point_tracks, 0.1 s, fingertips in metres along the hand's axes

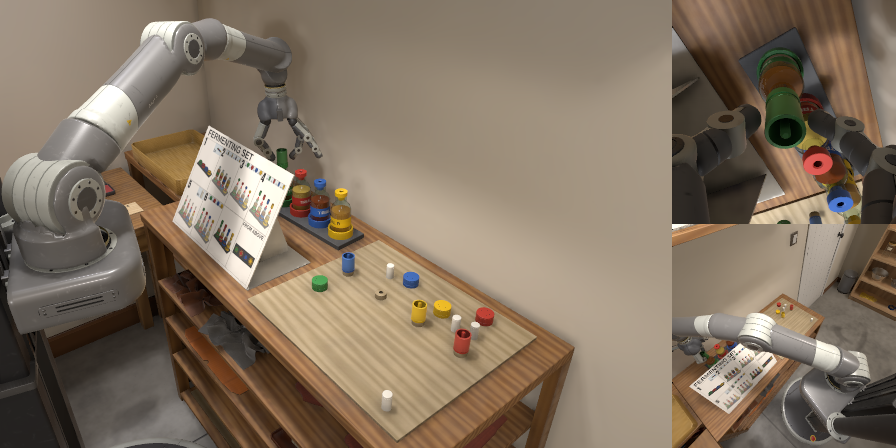R -159 -206 1572, 4 86 51, 98 -14 16, 39, tips 0 -32 175, 30 104 172, 0 31 178, -30 104 172. Base. Camera 796, 1 -86 -50
0: (277.0, 113.1, 1.511)
1: (270.7, 153.7, 1.568)
2: (290.8, 151.3, 1.577)
3 thumb: (0.000, -0.032, 0.175)
4 index: (0.030, 0.104, 0.172)
5 middle: (0.000, 0.031, 0.178)
6 ring: (-0.030, 0.104, 0.172)
base: (0.000, 0.000, 0.000)

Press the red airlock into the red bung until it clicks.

0: (276.7, 106.8, 1.502)
1: (268.9, 148.1, 1.558)
2: (292.0, 145.4, 1.569)
3 thumb: (0.000, -0.037, 0.175)
4 index: (0.030, 0.118, 0.162)
5 middle: (0.000, 0.035, 0.178)
6 ring: (-0.030, 0.119, 0.162)
